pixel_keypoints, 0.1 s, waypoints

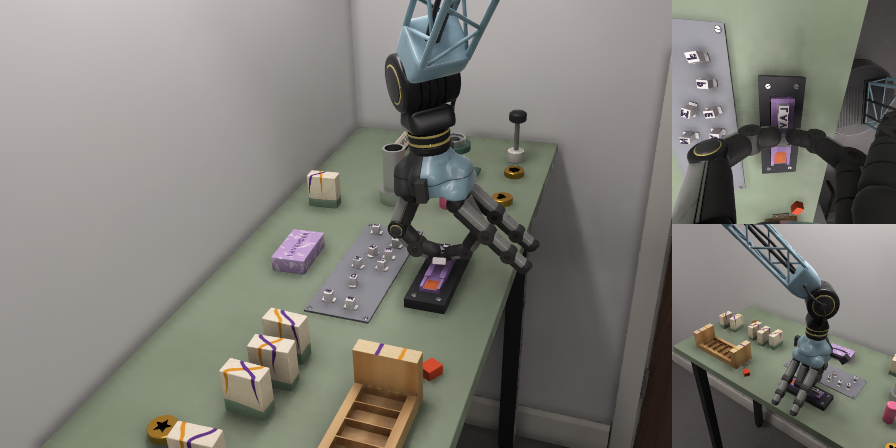R 162 49 1081, 17 88 44, 91 4 -42, 5, tips 0 -16 158, 30 124 157, 0 12 160, -30 124 157. Camera 606, -7 -88 -48

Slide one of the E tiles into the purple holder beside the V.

R597438498599545497611546499t500505497i500502498m500493497r500502498
